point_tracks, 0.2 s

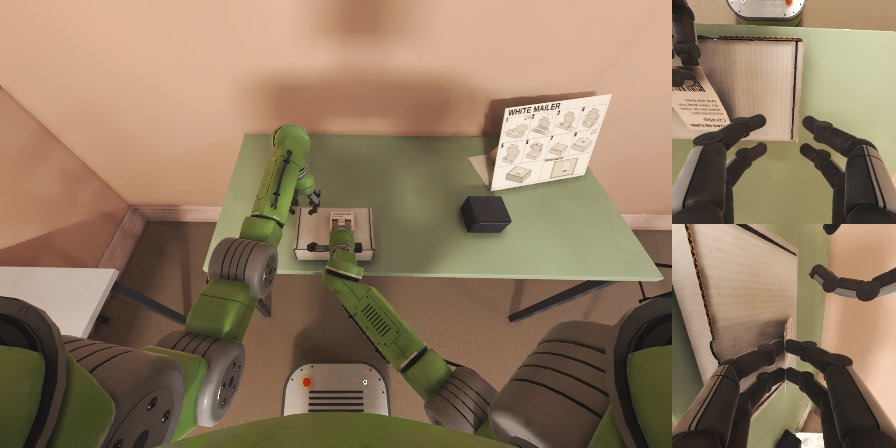R 16 16 805, 1 -38 92, 0 -92 -38, 0, tips 19 -4 145, 18 7 145, -18 7 145, -18 -4 145. L -106 -54 826, 0 54 84, -100 -1 1, 39, tips 18 27 146, 18 -28 147, -18 -28 147, -18 27 147. Base. Head 0 57. Camera 811, 0 -54 -84
0: (340.8, 246.6, 0.694)
1: (340.3, 231.3, 0.809)
2: (340.4, 225.3, 0.801)
3: (0.019, -0.004, 0.145)
4: (0.018, 0.007, 0.145)
5: (-0.018, 0.007, 0.145)
6: (-0.018, -0.004, 0.145)
10: (296.2, 179.8, 0.725)
11: (291.5, 205.7, 0.826)
12: (310.4, 205.8, 0.826)
13: (0.018, 0.027, 0.146)
14: (0.018, -0.028, 0.147)
15: (-0.018, -0.028, 0.147)
16: (-0.018, 0.027, 0.147)
base: (0.000, 0.000, 0.000)
head: (0.000, 0.999)

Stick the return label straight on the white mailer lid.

0: (341.0, 251.5, 0.700)
1: (340.4, 235.6, 0.815)
2: (340.5, 229.7, 0.807)
3: (0.019, 0.008, 0.139)
4: (0.018, -0.014, 0.134)
5: (-0.018, -0.014, 0.133)
6: (-0.018, 0.011, 0.137)
10: (311.8, 181.2, 0.728)
11: (305.2, 206.8, 0.830)
12: (324.1, 207.0, 0.829)
